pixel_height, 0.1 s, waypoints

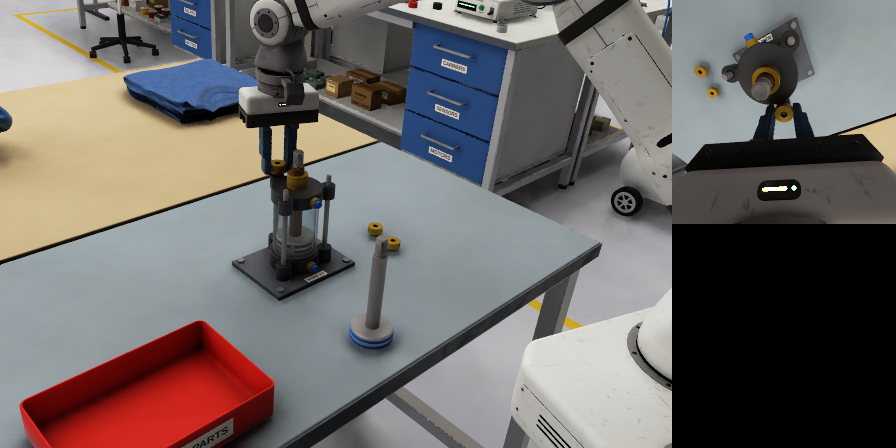R -62 447 953, 0 100 0, -92 0 -39, 25. Camera 611, 3 50 87, 100 -7 0

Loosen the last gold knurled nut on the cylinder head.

R276164163500501500510
